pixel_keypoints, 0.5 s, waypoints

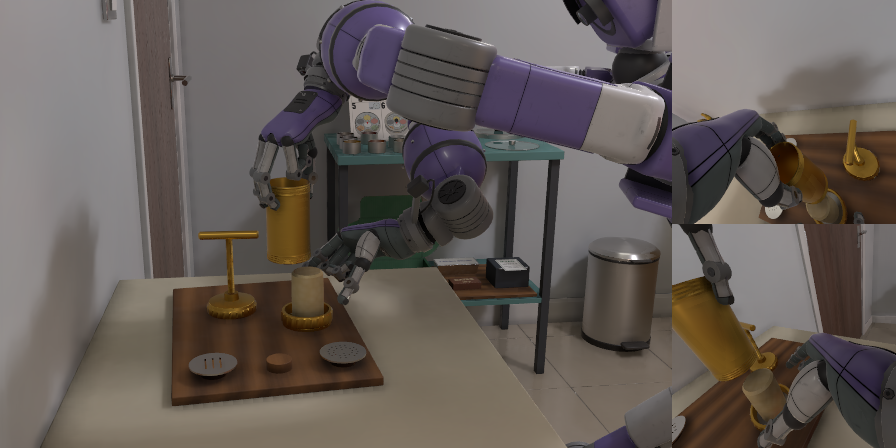R -17 85 1084, -64 73 -25, -56 -23 80, 64, tips 15 -7 124, 15 100 125, 6 44 74, -10 40 67. L -64 -40 1018, 0 96 28, 68 -21 71, 52, tips 15 -13 124, 24 -80 126, 6 -79 126, -10 -43 56. Camera 438, 0 -96 -27

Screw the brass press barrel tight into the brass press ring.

R540496500t500500500m500500500r500500500 L467326513475452512460467511t501476496i499512499m500512497r500500500
